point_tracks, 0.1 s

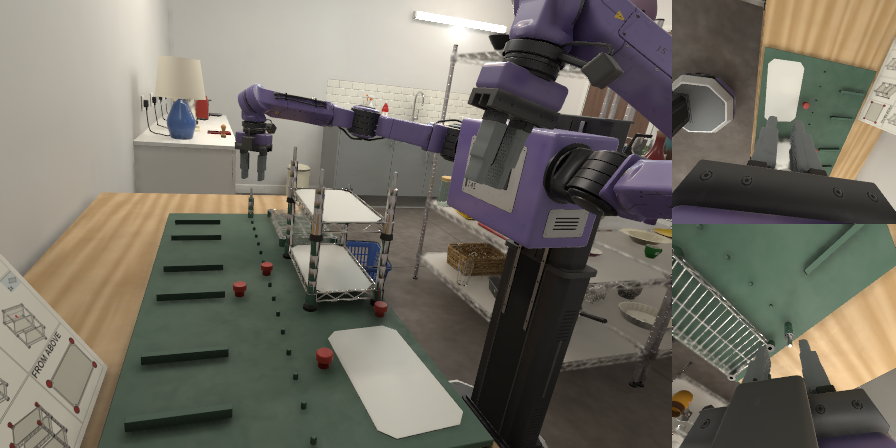R -243 -142 1181, -9 95 31, -97 -16 19, 40. L 187 -61 502, -29 92 24, -92 -20 -35, 20. Base. Camera 407, 10 -94 -32
0: (253.2, 132.5, 1.144)
1: (261.5, 175.6, 1.175)
2: (242.5, 172.9, 1.187)
10: (524.8, 76.2, 0.473)
11: (472.6, 170.1, 0.495)
12: (497.7, 177.8, 0.509)
base: (0.000, 0.000, 0.000)

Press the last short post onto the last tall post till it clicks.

0: (251.9, 139.2, 1.160)
1: (259.9, 181.5, 1.192)
2: (241.2, 178.6, 1.203)
10: (525.0, 76.4, 0.473)
11: (472.8, 170.3, 0.495)
12: (497.9, 178.1, 0.509)
